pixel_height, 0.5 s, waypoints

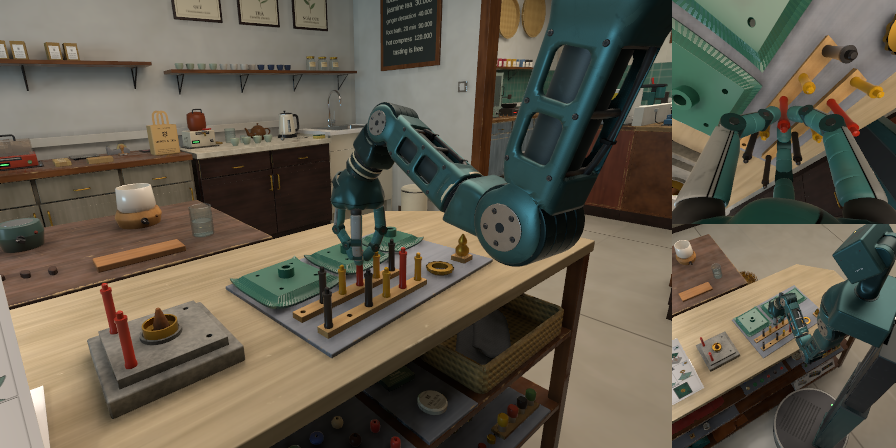R 33 278 689, 0 100 0, 78 0 -62, 11, tips 0 -14 153, 12 7 154, -12 7 153. Base. Camera 360, -1 30 95, 100 4 0

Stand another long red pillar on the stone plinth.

R336232127500486500489t500510494i486492490m515492491 B500500500
